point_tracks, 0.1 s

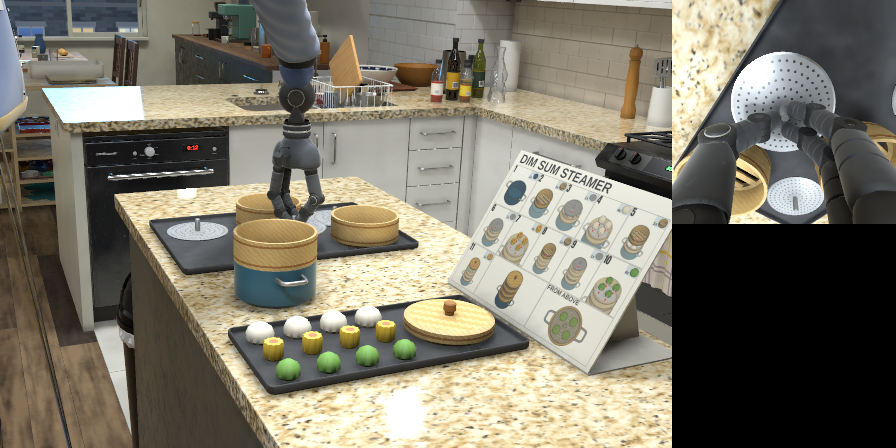R -87 -18 1788, -2 96 29, -86 -16 48, 1, tips 0 -14 177, 15 13 179, -15 7 177. Base. Camera 583, 3 -96 -29
0: (295.6, 161.4, 1.753)
1: (299.5, 215.4, 1.783)
2: (291.3, 213.9, 1.793)
3: (0.000, -0.014, 0.177)
4: (0.015, 0.013, 0.179)
5: (-0.015, 0.007, 0.177)
base: (0.000, 0.000, 0.000)

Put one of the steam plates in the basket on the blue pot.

0: (294.5, 143.9, 1.714)
1: (297.3, 199.5, 1.743)
2: (289.6, 198.0, 1.753)
3: (0.000, -0.011, 0.176)
4: (0.015, 0.007, 0.177)
